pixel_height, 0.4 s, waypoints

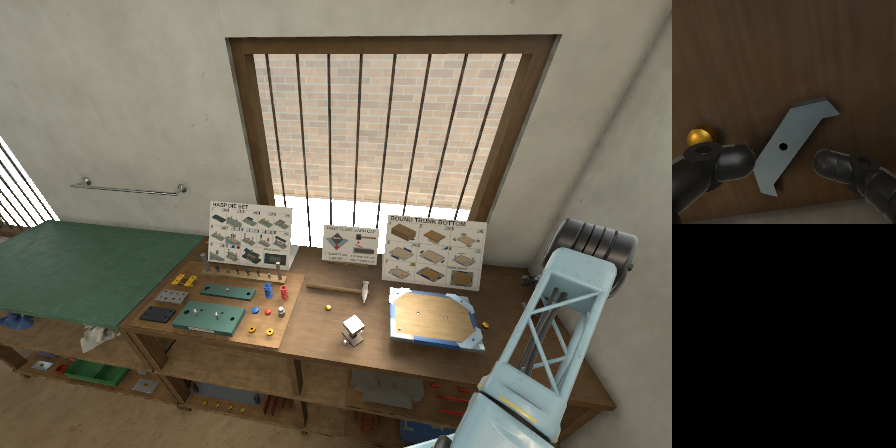R 795 843 659, 0 100 -1, 39 1 92, 44, tips 0 -35 158, 30 125 157, 0 33 160, -30 125 157. Base. Head -12 33. Camera 871, 0 55 83, 100 0 0

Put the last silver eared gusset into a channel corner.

R536312009500500500501t500500500i500500500m500500500r500500499 B500500500
